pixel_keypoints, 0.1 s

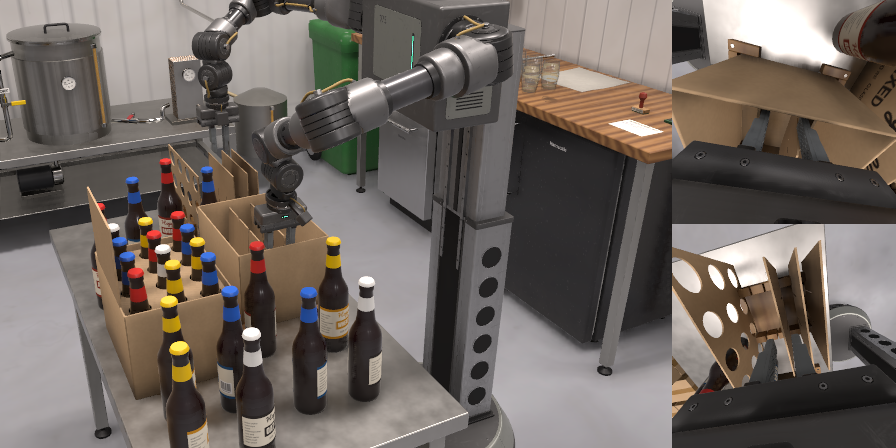R -331 -220 2145, 0 90 43, 89 -19 41, 22. L -131 59 1735, -7 83 55, -89 20 -42, 39. Base. Camera 988, 0 -90 -44

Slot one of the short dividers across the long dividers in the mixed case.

R381328502 L444471500 B500500500
